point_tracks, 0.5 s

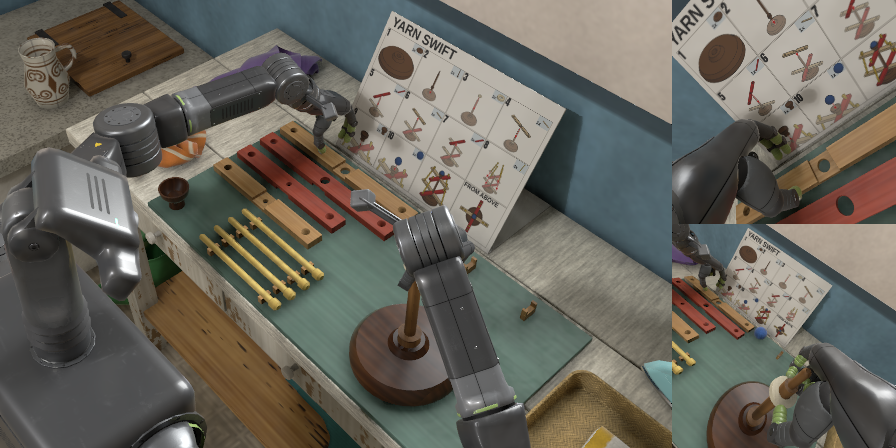R 119 64 1161, -18 59 79, 55 -60 58, 22, tips 16 21 107, 17 71 108, 7 45 65, -10 42 57, -22 41 52. L -5 -166 1606, 0 69 72, -74 48 -47, 44, tips 15 -17 124, 24 -77 125, 7 -76 125, -10 -40 66, -21 -39 59. Base. Camera 1119, 0 -69 -72
0: (440.5, 217.9, 1.067)
1: (409.6, 276.5, 1.149)
2: (423.7, 258.1, 1.174)
3: (0.016, 0.021, 0.107)
4: (0.017, 0.071, 0.108)
5: (0.007, 0.045, 0.065)
6: (-0.010, 0.042, 0.057)
7: (-0.022, 0.041, 0.052)
10: (332.4, 91.8, 1.520)
11: (320.6, 147.3, 1.591)
12: (344.2, 133.4, 1.621)
13: (0.015, -0.017, 0.124)
14: (0.024, -0.077, 0.125)
15: (0.007, -0.076, 0.125)
16: (-0.010, -0.040, 0.066)
17: (-0.021, -0.039, 0.059)
base: (0.000, 0.000, 0.000)

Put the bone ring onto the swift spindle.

0: (447.1, 266.2, 1.123)
1: (407.7, 306.7, 1.212)
2: (416.2, 295.2, 1.228)
3: (0.016, 0.024, 0.106)
4: (0.018, 0.067, 0.107)
7: (-0.021, 0.041, 0.052)
10: (332.6, 91.9, 1.520)
11: (320.7, 147.4, 1.591)
12: (344.3, 133.5, 1.621)
17: (-0.020, -0.039, 0.060)
